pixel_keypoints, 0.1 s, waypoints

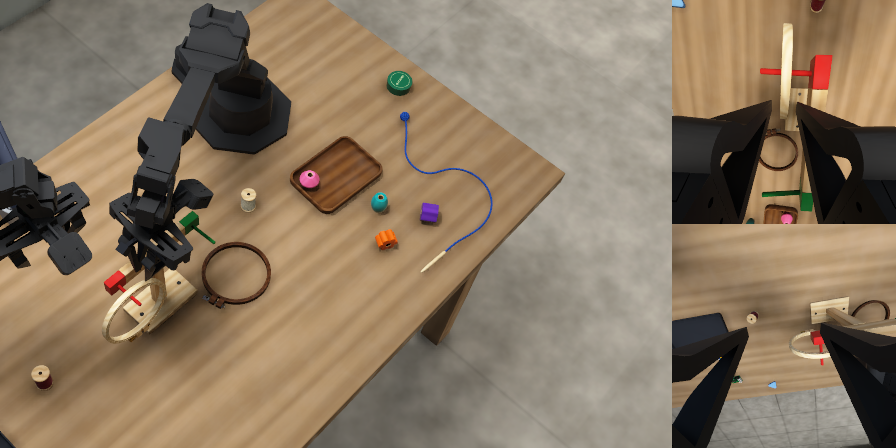R -438 39 1381, -11 48 87, 74 -54 39, 66. L -306 73 1455, -21 68 70, -73 -59 35, 22. Camera 1522, 10 -52 -85

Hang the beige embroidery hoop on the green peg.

R199478500189560500237513500 L316495506301558507320583505
